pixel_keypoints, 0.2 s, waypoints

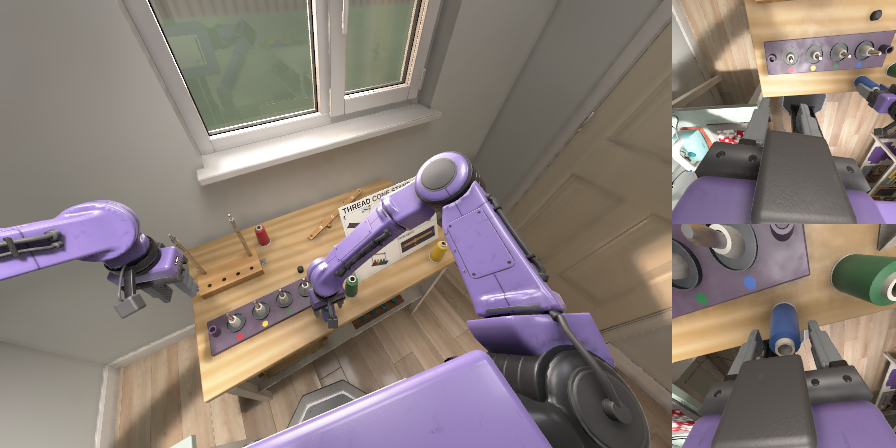R -26 264 706, 0 65 76, 92 -29 25, 66. L -332 143 474, 0 65 76, 97 -17 15, 40. Base. Camera 783, 0 -65 -76

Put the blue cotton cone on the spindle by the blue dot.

R490598501483628505499618495 L307555500 B500500500
